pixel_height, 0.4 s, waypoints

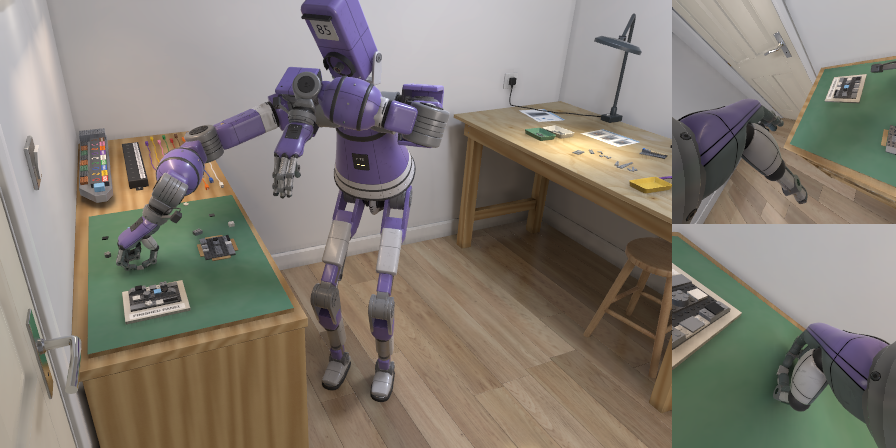R -505 756 1228, 0 100 0, -92 0 -40, 4, tips 18 33 106, 19 59 108, 7 44 68, -10 40 60. L -114 516 1228, 0 100 0, 31 0 95, 96, tips 15 12 123, 21 -106 124, 4 -106 125, -13 -107 122. Base. Camera 766, 0 46 89, 100 0 0

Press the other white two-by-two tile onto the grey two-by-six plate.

R137260034500500500496t500505498i500496498m500500496r500501497 L287181250 B500500500
